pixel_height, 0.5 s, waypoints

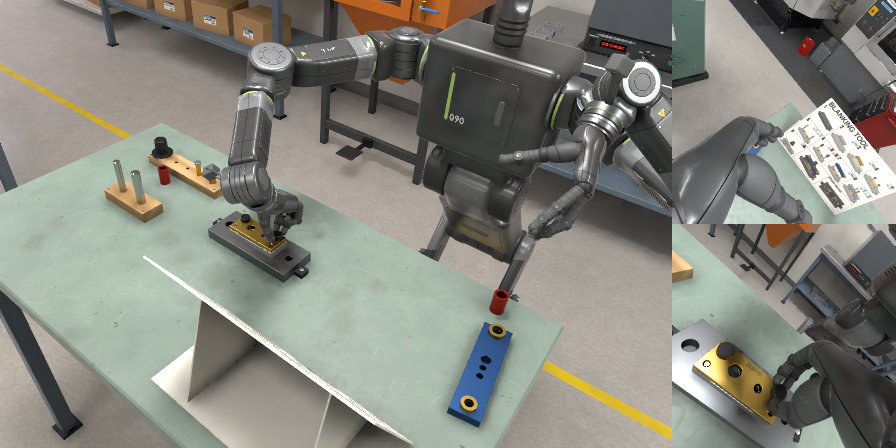R -95 747 882, 0 100 0, 52 0 86, 17, tips 15 29 125, 24 60 126, 6 62 126, -10 40 66, -22 39 59. L 292 447 635, -88 47 -4, -25 -40 88, 96, tips 15 12 123, 21 -106 124, 4 -106 125, -13 -107 122, -28 -104 102. Base. Camera 816, 3 63 77, 100 -5 0

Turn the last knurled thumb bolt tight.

R275231068500587500483t502522493i498491496m499490495r500500495l502500496 L520192370 B500500500
